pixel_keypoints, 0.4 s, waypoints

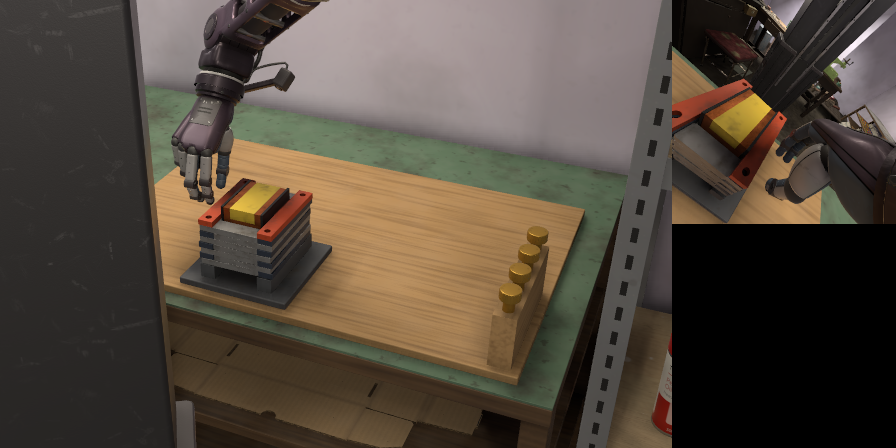R -162 -48 1244, -1 86 51, -39 47 -79, 29, tips 13 19 104, 20 60 106, 5 60 105, -8 34 55, -18 33 50. Base. Camera 700, 1 -86 -51

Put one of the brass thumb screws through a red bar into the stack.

R379321497393435497375459497t500501500i500500500m500501500r500501500l499499500 B500500500
